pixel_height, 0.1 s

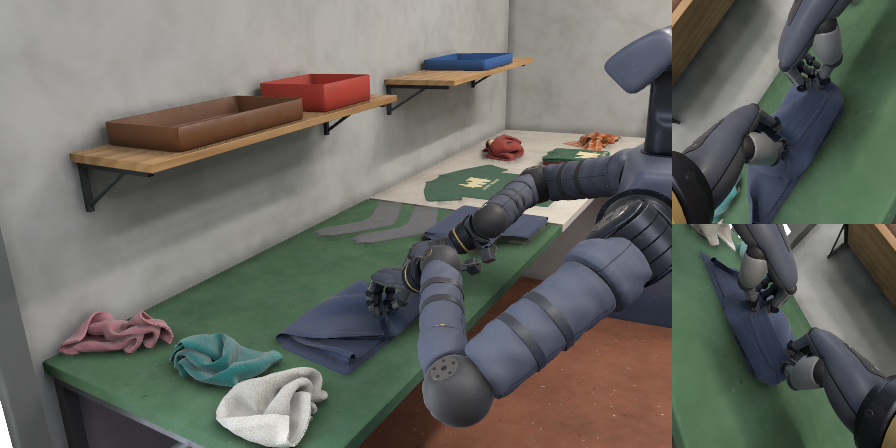R 144 596 1281, -28 94 19, -96 -28 -5, 0, tips 15 55 117, 23 58 126, 3 57 125, -13 51 122, -28 52 109. L 77 595 1183, -28 94 19, 42 30 -86, 0, tips 14 -53 118, 22 -61 127, 2 -58 126, -13 -50 122, -27 -52 109. Base. Camera 647, -2 32 95, 100 5 0

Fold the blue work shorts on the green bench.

R419291048500500500500t506521486i497474488m501488494r501500500l500500500 L392313048t506475483i498529487m502516492r500501500l500500500 B500500500
